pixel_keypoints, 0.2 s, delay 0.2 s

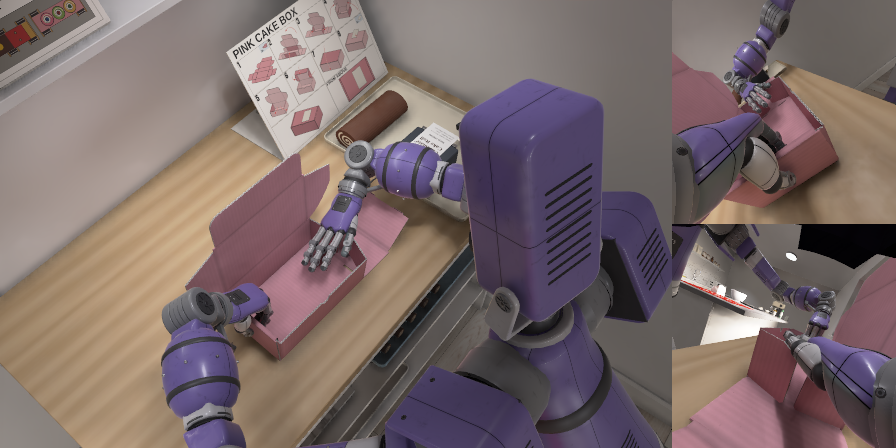R 14 76 1395, -3 92 39, -51 32 -80, 28, tips 53 105 74, 27 144 97, 4 154 102, -18 145 97. L -157 198 1262, 2 56 83, -66 63 -41, 10, tips 15 -31 125, 23 -57 125, 6 -55 124, -11 -42 54. Base. Camera 1178, -2 -60 -80

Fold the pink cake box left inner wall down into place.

R506477505512550500502560504t498500500m500500500r500500500 L410618514417666513424655510t501491498i500500500m500500500r500501505 B500500500
